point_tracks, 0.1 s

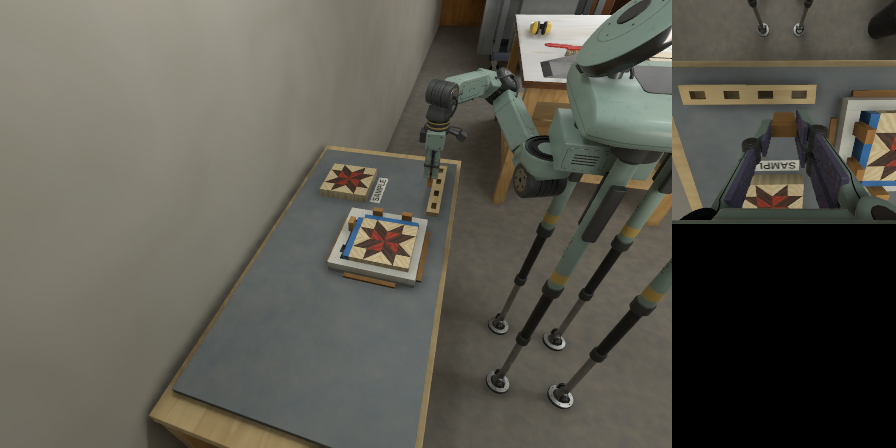R 306 -173 1121, 7 74 67, -33 65 -69, 29. Base. Camera 1647, -7 -73 -68
0: (435.4, 134.5, 1.041)
1: (431.9, 164.6, 1.138)
2: (429.8, 172.9, 1.104)
base: (0.000, 0.000, 0.000)

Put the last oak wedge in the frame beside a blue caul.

0: (419.9, 137.6, 1.005)
1: (417.1, 169.8, 1.097)
2: (415.0, 176.8, 1.068)
